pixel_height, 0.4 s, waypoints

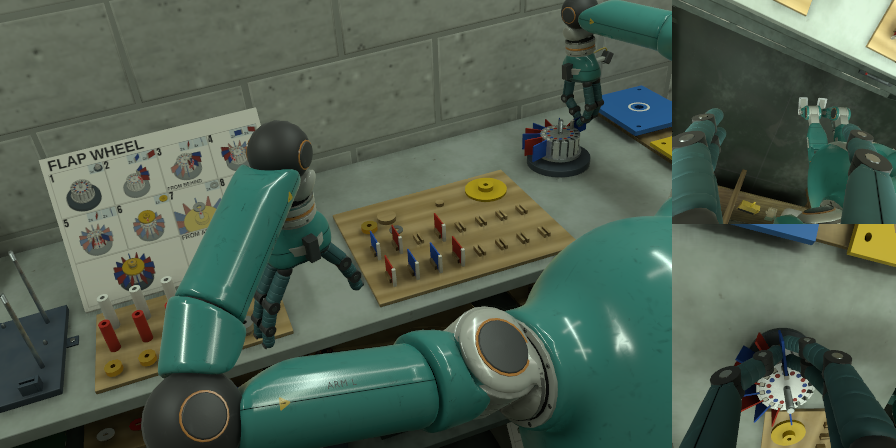R 462 685 1299, 7 99 -9, 46 -12 -88, 0, tips 0 -8 145, 12 6 147, -12 7 146. L -108 569 634, 0 100 0, 82 0 58, 126, tips 0 75 145, 12 -74 147, -12 -74 147. Base. Camera 777, -7 57 82, 99 13 0

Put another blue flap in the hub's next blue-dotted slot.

R580121079500500500500t500505498i500495498m500496499 L310305208 B500500500
